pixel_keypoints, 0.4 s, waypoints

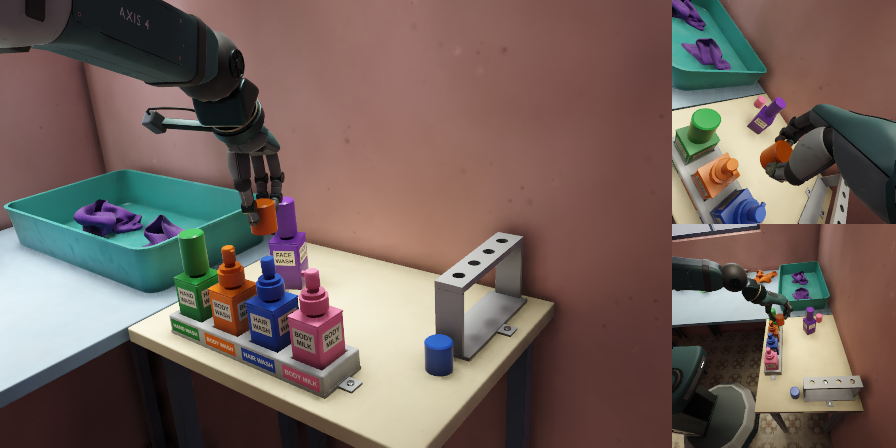R -102 -20 852, 8 93 36, 30 -37 88, 30, tips 15 24 124, 24 68 125, 7 69 125. Base. Camera 1269, -7 -93 -35

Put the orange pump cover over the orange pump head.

R374354477382493485392479471t500510498i499494499m500494498 B500500500
